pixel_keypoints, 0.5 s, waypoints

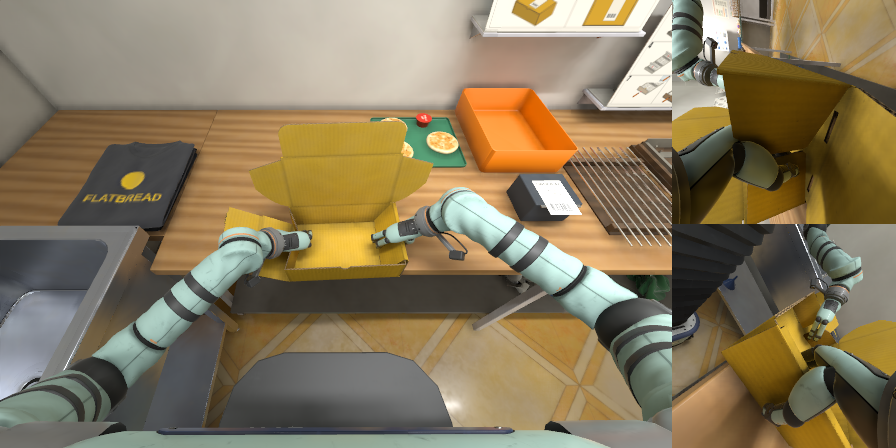R 138 48 663, -2 33 94, -100 4 -3, 42, tips 13 16 104, 18 71 106, 3 72 105. L -93 34 679, -8 -12 99, -99 9 -7, 0, tips 15 -34 103, 18 -43 106, 3 -41 104. Base. Head 0 52. Camera 1426, 0 -57 -82

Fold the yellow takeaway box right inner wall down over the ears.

R569504502567527501546527502t500505500i500492500m500495500 L459538515459522511467521511t503468480i497526485m502510493 B500500500
